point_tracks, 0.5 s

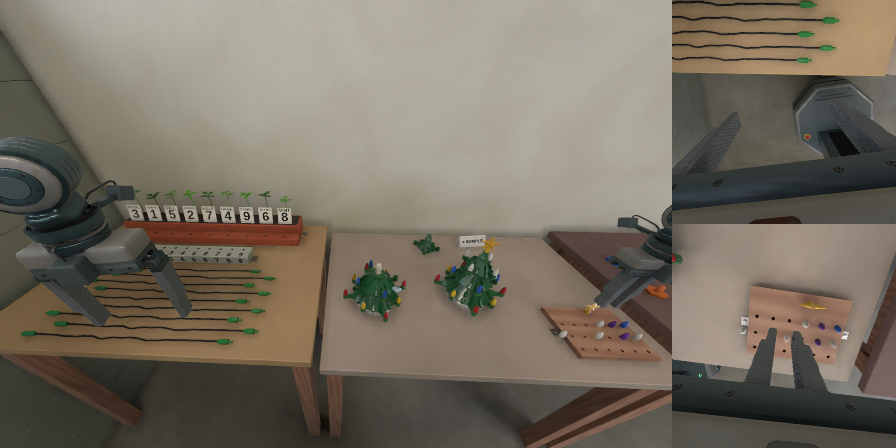R 713 202 586, -1 82 57, 100 3 -3, 22. L -343 157 399, 0 82 57, 99 -7 10, 128. Base. Camera 1372, 0 -82 -58
0: (644.3, 267.9, 0.518)
1: (599.3, 299.9, 0.587)
2: (615.8, 300.6, 0.586)
10: (101.9, 262.8, 0.330)
11: (186.3, 306.6, 0.406)
12: (96.5, 315.8, 0.391)
base: (0.000, 0.000, 0.000)

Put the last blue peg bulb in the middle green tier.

0: (668.1, 289.1, 0.551)
1: (623.2, 316.9, 0.621)
2: (639.0, 317.5, 0.619)
10: (101.8, 262.9, 0.330)
11: (186.2, 306.7, 0.406)
12: (96.4, 315.8, 0.391)
